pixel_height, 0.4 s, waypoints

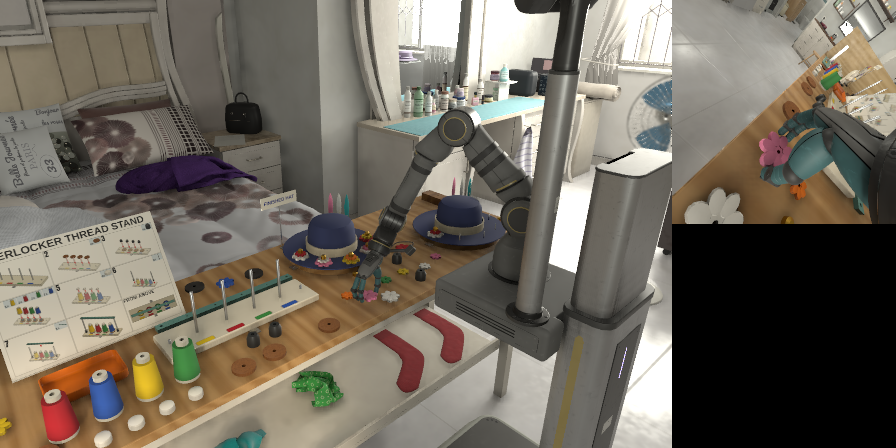R 73 740 1199, 0 100 0, -75 0 -66, 49, tips 12 8 104, 20 70 105, 5 70 105. Base. Camera 784, -1 40 92, 100 2 0

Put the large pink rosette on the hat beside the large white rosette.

R402260085499517500485t501514498i499492499m500493499 B500500500
